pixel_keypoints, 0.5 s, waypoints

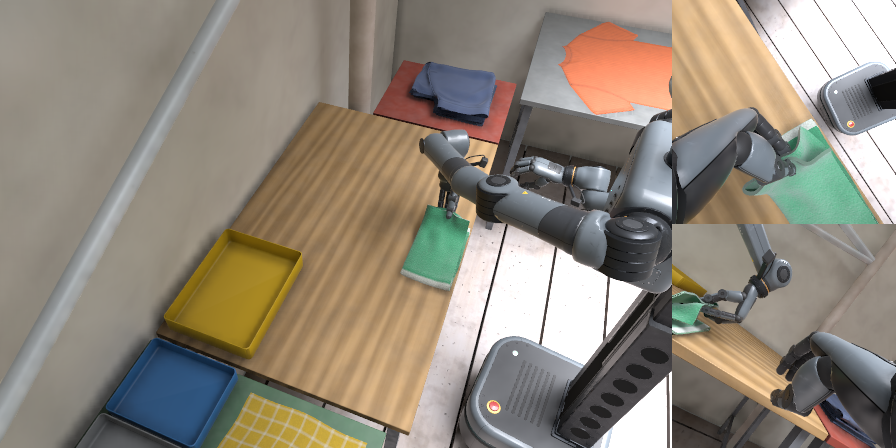R 571 -135 1654, -57 28 77, -69 -68 -26, 23, tips 17 27 124, 25 67 124, 6 67 125, -14 67 121. L 340 -30 1576, -18 98 0, -24 -4 -97, 1, tips 17 -33 125, 24 -51 125, 6 -50 124, -13 -47 121. Base. Camera 1234, 0 -66 -75

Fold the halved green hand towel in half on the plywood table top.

R703417497674448496664430493t500500500i500500500m500500500r500500500 L611435488605495490606495485t504466486i498518492m500508496r500500500 B500500450
